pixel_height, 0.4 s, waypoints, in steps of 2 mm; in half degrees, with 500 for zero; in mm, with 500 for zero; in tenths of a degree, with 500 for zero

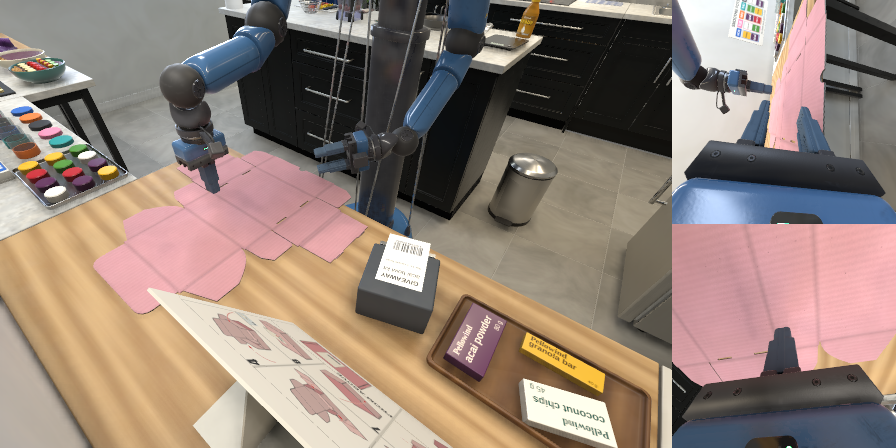R -276 436 597, 0 100 0, -62 0 -79, 0. L -31 435 712, -97 16 -20, 14 99 9, 40. Base. Camera 1293, 1 68 74, 100 -2 0

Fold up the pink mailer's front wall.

R211186428 L322162411490512516500
